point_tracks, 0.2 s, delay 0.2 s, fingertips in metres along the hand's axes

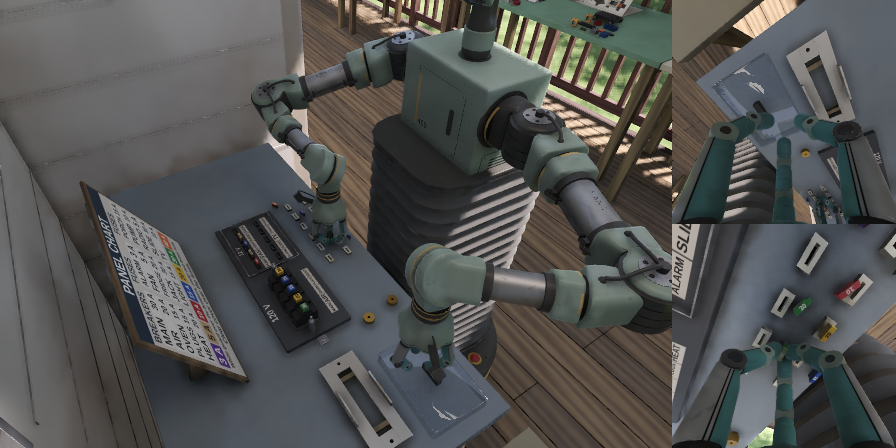R -17 40 1230, 1 72 69, 84 -39 39, 4, tips 0 -11 146, 6 5 145, -9 6 145. L 148 243 816, 0 72 69, -85 37 -38, 27, tips 0 22 147, 19 -11 147, -19 -11 147. Base. Camera 901, -1 -72 -69
0: (327.7, 204.6, 1.147)
1: (325.1, 239.4, 1.225)
2: (332.4, 236.0, 1.234)
3 thumb: (0.000, -0.011, 0.146)
4 index: (0.006, 0.005, 0.145)
5 middle: (-0.009, 0.006, 0.145)
10: (426.2, 319.3, 0.733)
11: (406.7, 363.8, 0.807)
12: (427.2, 351.3, 0.825)
13 thumb: (0.000, 0.022, 0.147)
14 index: (0.019, -0.011, 0.147)
15 middle: (-0.019, -0.011, 0.147)
base: (0.000, 0.000, 0.000)

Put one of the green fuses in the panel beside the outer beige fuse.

0: (309.0, 192.7, 1.129)
1: (307.3, 228.7, 1.207)
2: (313.7, 226.0, 1.215)
3 thumb: (0.000, -0.002, 0.142)
4 index: (0.004, 0.000, 0.142)
5 middle: (-0.002, 0.000, 0.141)
10: (426.1, 319.3, 0.733)
11: (406.7, 363.8, 0.807)
12: (427.2, 351.3, 0.825)
15 middle: (-0.018, -0.011, 0.147)
